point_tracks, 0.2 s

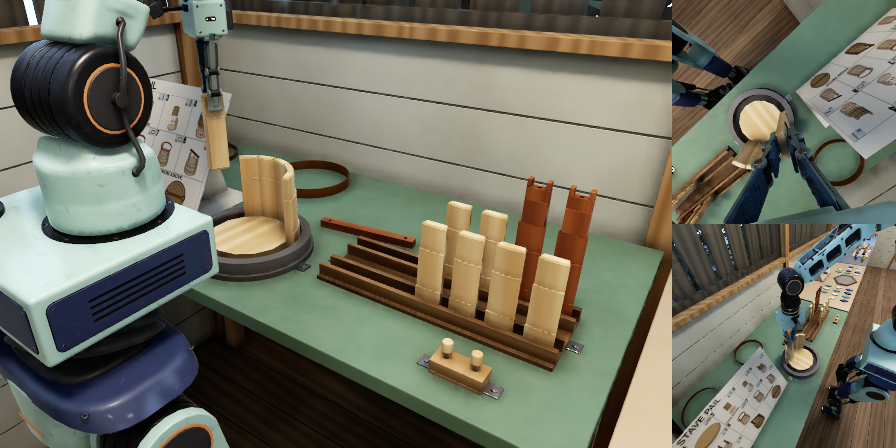R -241 -242 1058, 1 90 44, -47 -39 80, 14. Base. Camera 545, -1 -89 -45
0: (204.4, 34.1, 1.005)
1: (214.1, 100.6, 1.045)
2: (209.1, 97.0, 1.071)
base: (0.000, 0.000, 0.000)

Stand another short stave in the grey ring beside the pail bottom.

0: (211.2, 57.3, 1.026)
1: (219.6, 120.7, 1.071)
2: (216.6, 118.3, 1.087)
